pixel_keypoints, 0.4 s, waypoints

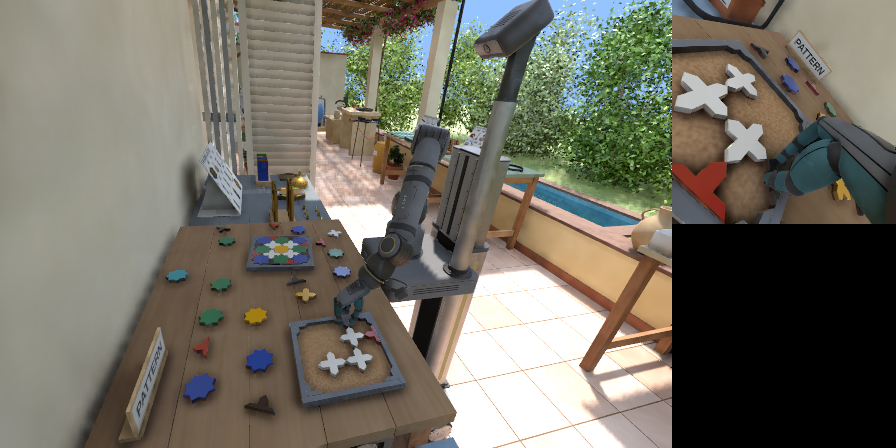R 25 239 747, -7 90 44, -97 5 -26, 5, tips 13 26 105, 13 51 106, 5 37 57. Base. Camera 561, 7 -90 -43

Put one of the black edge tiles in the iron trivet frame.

R514584500513643499505645501t500500500i500500500m500500500 B500500500
